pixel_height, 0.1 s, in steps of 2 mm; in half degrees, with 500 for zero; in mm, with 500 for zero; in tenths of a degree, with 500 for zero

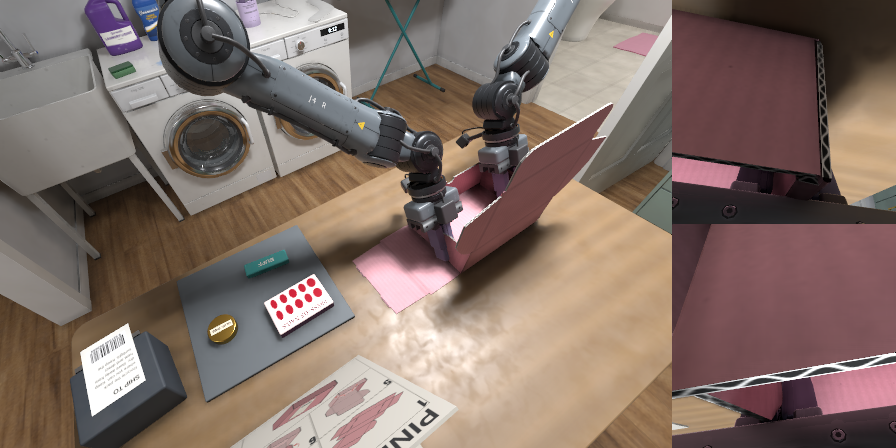R 168 537 368, 28 85 -45, 85 0 52, 7. L 339 537 512, 25 88 -40, 84 1 54, 19. Base. Camera 1418, -7 76 65, 100 9 0

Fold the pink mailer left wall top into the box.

R443250442500499500523 L507195438497499497481 B500500500
